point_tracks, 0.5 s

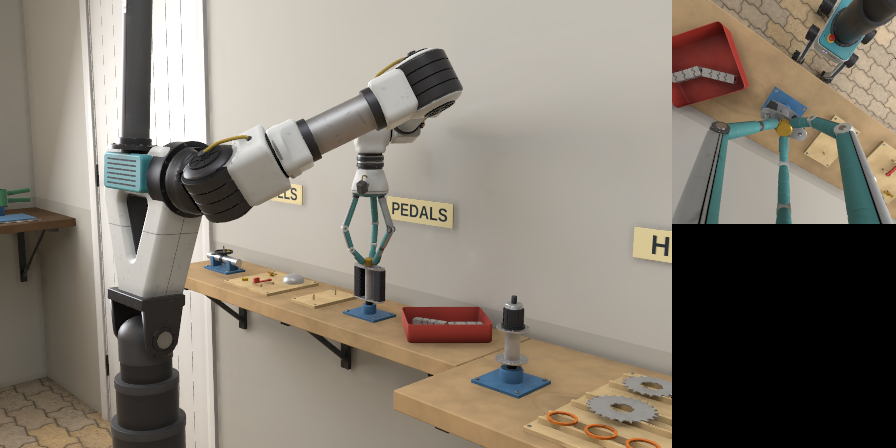R 75 78 1634, 0 99 16, -71 -11 69, 20, tips 0 -16 198, 14 8 199, -15 8 199. Camera 469, 0 -99 -16
0: (369.0, 204.8, 1.615)
1: (375.4, 259.4, 1.620)
2: (362.1, 256.8, 1.648)
3: (0.000, -0.016, 0.198)
4: (0.014, 0.008, 0.199)
5: (-0.015, 0.008, 0.199)

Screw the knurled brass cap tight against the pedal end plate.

0: (369.3, 204.7, 1.615)
1: (375.6, 259.8, 1.615)
2: (362.2, 256.1, 1.653)
3: (0.000, -0.020, 0.199)
4: (0.018, 0.010, 0.199)
5: (-0.017, 0.010, 0.199)
